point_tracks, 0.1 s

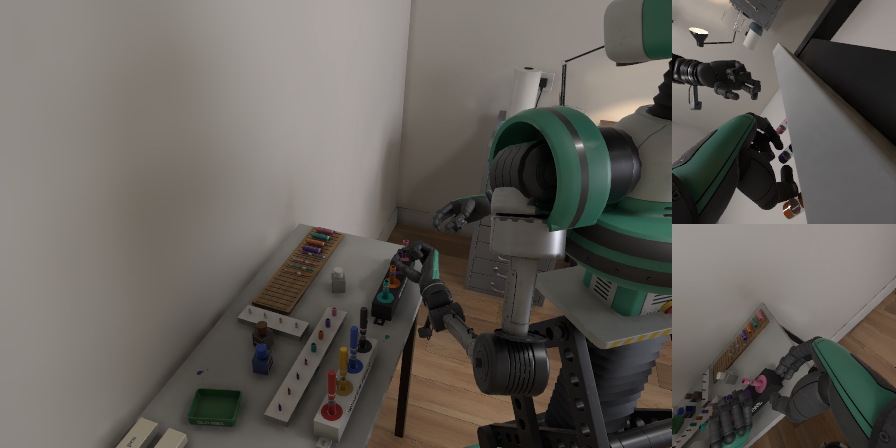R 282 2 1369, -71 59 -38, -51 -7 86, 26, tips 15 27 124, 24 67 125, 6 68 125, -10 40 67, -21 39 60. L 150 66 1287, -77 -54 34, -59 41 -69, 13, tips 17 -28 107, 17 -67 108, 6 -44 74, -10 -41 65, -21 -40 59. Base. Camera 840, 0 -84 -54
0: (470.4, 197.4, 1.414)
1: (448.4, 224.4, 1.349)
2: (436.5, 223.1, 1.388)
3: (0.015, 0.027, 0.124)
4: (0.024, 0.067, 0.125)
5: (0.006, 0.068, 0.125)
6: (-0.010, 0.040, 0.067)
7: (-0.021, 0.039, 0.060)
10: (436.5, 277.8, 1.247)
11: (392.5, 252.6, 1.276)
12: (399.3, 246.7, 1.299)
13: (0.017, -0.028, 0.107)
14: (0.017, -0.067, 0.108)
15: (0.006, -0.044, 0.074)
16: (-0.010, -0.041, 0.065)
17: (-0.021, -0.040, 0.059)
base: (0.000, 0.000, 0.000)

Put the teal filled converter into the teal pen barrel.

4: (0.023, 0.067, 0.125)
7: (-0.021, 0.039, 0.059)
10: (437.5, 270.2, 1.235)
11: (393.0, 245.0, 1.264)
12: (400.0, 239.1, 1.287)
16: (-0.010, -0.040, 0.066)
17: (-0.021, -0.039, 0.060)
